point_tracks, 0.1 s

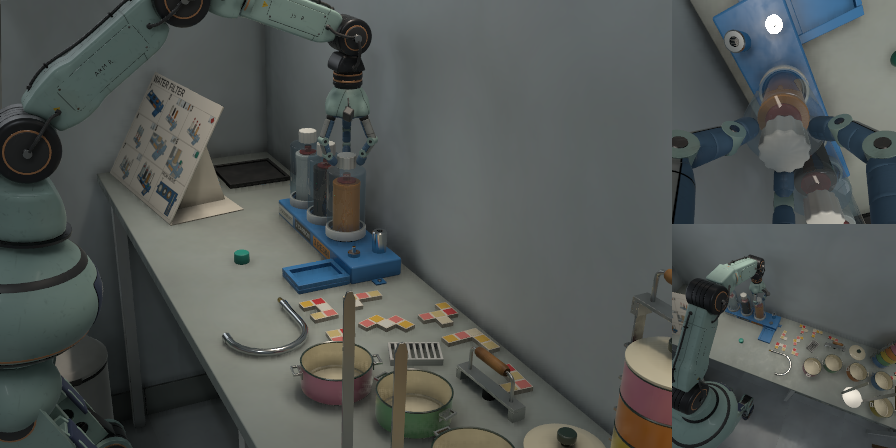R 23 -141 1764, -1 92 39, -87 -20 45, 46, tips 0 -31 146, 27 15 147, -27 15 146. Base. Camera 777, 1 -92 -39
0: (346.5, 99.0, 1.718)
1: (359.8, 157.9, 1.749)
2: (332.0, 152.8, 1.779)
3: (0.000, -0.031, 0.146)
4: (0.027, 0.015, 0.147)
5: (-0.027, 0.015, 0.146)
base: (0.000, 0.000, 0.000)

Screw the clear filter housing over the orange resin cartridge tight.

0: (346.4, 99.0, 1.718)
1: (359.5, 155.8, 1.762)
2: (331.9, 155.0, 1.766)
3: (0.000, -0.027, 0.146)
4: (0.022, 0.013, 0.147)
5: (-0.023, 0.013, 0.146)
